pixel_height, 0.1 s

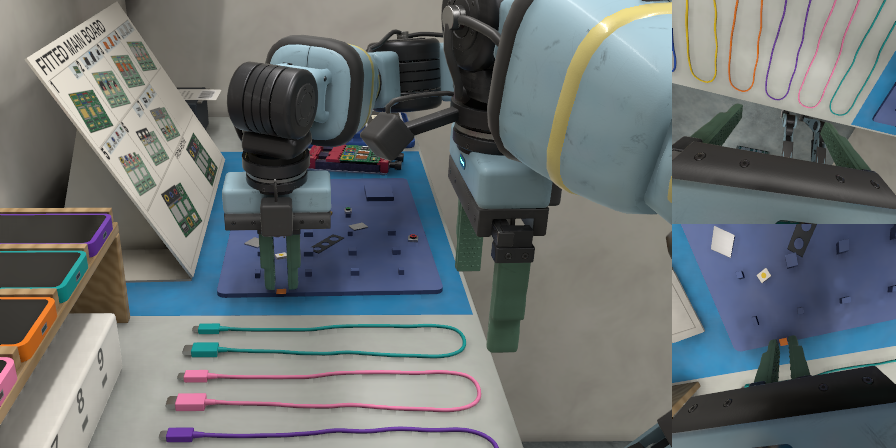R -62 399 740, 0 100 9, 100 -1 3, 14. L 114 284 501, 0 100 0, -4 0 100, 110. Base. Camera 426, 0 41 91, 100 0 0

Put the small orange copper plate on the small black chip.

R280280026492500500511 L483291142 B500500500
